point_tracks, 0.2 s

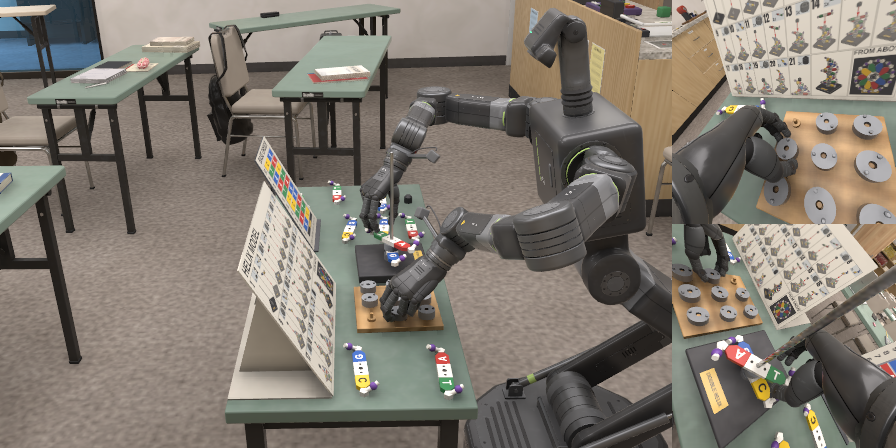R 113 -1 1745, 5 92 39, -79 27 -55, 37, tips 15 20 124, 24 72 125, 6 73 125, -10 42 59, -22 41 53. L 132 180 1510, -15 77 62, 81 -26 52, 35, tips 15 -21 124, 24 -71 125, 6 -72 125, -10 -41 66, -22 -40 59. Base. Camera 821, -3 -91 -41
0: (380.4, 175.7, 1.698)
1: (390.4, 219.3, 1.760)
2: (372.6, 225.8, 1.729)
3: (0.015, 0.020, 0.124)
4: (0.024, 0.072, 0.125)
5: (0.006, 0.073, 0.125)
6: (-0.010, 0.042, 0.059)
7: (-0.022, 0.041, 0.053)
10: (410.2, 266.8, 1.436)
11: (408.2, 304.4, 1.525)
12: (387.8, 313.0, 1.496)
13: (0.015, -0.021, 0.124)
14: (0.024, -0.071, 0.125)
15: (0.006, -0.072, 0.125)
16: (-0.010, -0.041, 0.066)
17: (-0.022, -0.040, 0.059)
base: (0.000, 0.000, 0.000)

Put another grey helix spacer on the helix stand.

0: (384.3, 164.5, 1.706)
1: (394.4, 208.3, 1.768)
2: (376.3, 214.7, 1.736)
3: (0.015, 0.019, 0.124)
4: (0.024, 0.073, 0.125)
6: (-0.010, 0.040, 0.064)
7: (-0.021, 0.040, 0.056)
10: (410.2, 266.7, 1.436)
11: (406.8, 304.9, 1.523)
12: (389.3, 312.3, 1.498)
13: (0.015, -0.024, 0.124)
14: (0.024, -0.066, 0.125)
15: (0.006, -0.067, 0.125)
17: (-0.021, -0.040, 0.059)
